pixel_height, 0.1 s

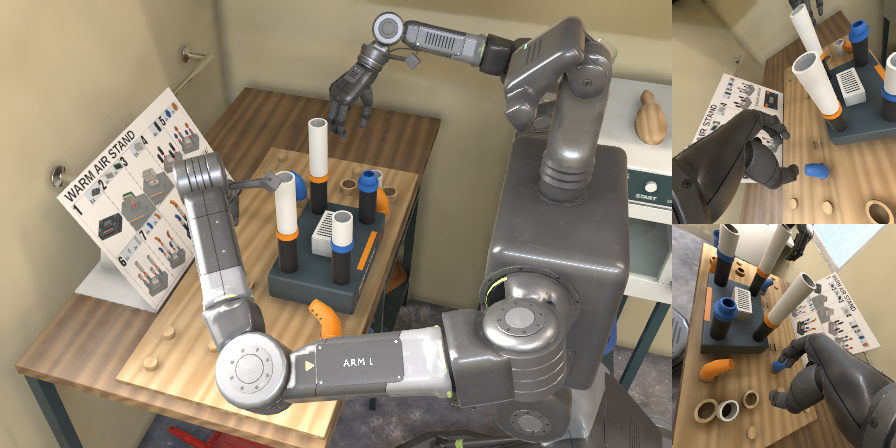R 39 795 1249, 0 100 0, -79 0 -61, 44, tips 15 17 124, 23 76 125, 6 76 125, -10 40 66, -21 39 59. L -187 777 880, 0 100 0, 8 0 -100, 41, tips 15 -19 124, 23 -75 125, 6 -75 125, -10 -40 66, -21 -39 60. Base. Camera 1009, 0 65 76, 100 0 0

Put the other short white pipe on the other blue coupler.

R363140168500481500501t500500500i500500500m500500500r500500499l500500500 L223247196500518500501t500500500i500501500m500501500r500500499l500500500 B500500500
